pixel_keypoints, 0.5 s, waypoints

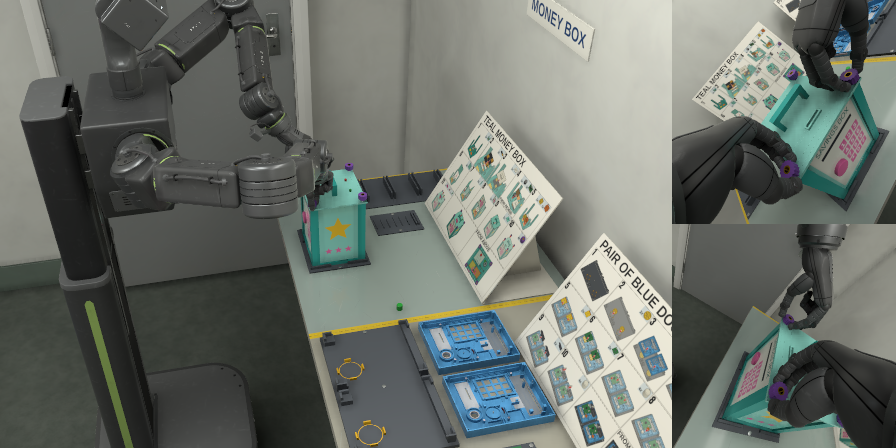R -53 -47 1640, 2 83 56, 9 -56 82, 14, tips 12 27 104, 20 54 105, 5 53 105, -8 34 55, -18 33 49. L -83 -127 1751, 1 81 58, -99 -7 12, 16, tips 13 -24 105, 21 -52 106, 5 -54 105, -8 -34 56, -18 -33 50. Base. Camera 1092, -2 -82 -58

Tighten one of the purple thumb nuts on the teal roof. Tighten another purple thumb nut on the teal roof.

R474398499472469506480465494t502514496i499494499m500493498r500500497l501500497 L463355500464418503467424497t501482495i498507497m499509497r500500497l501500497 B500500500
